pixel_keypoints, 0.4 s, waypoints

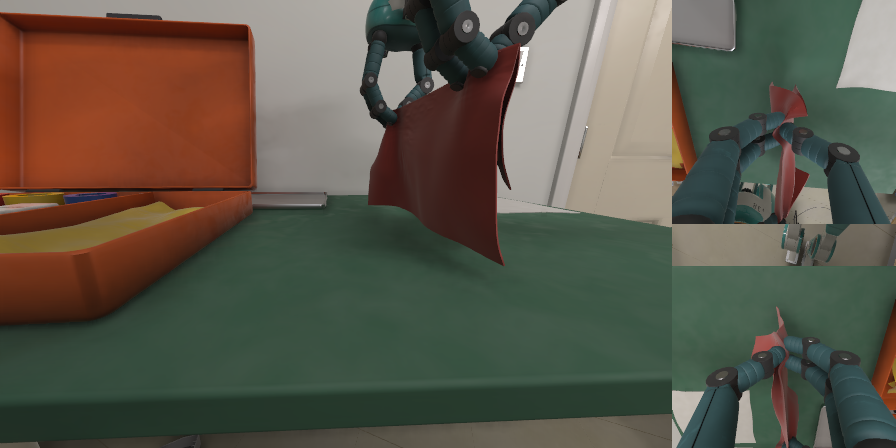R 99 -113 153, 1 97 25, -100 3 -9, 0, tips 0 -7 143, 12 7 144, -12 7 145. L 84 -155 322, 0 97 25, 100 -2 9, 0, tips 0 4 142, 12 -7 145, -12 -8 144. Base. Head 12 14. Camera 980, 0 -97 -25

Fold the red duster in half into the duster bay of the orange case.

R679061493662254496628251493t500520488i500488494m500482492 L563189499566338500549338499t500483489i500517492m500513494 B484541539
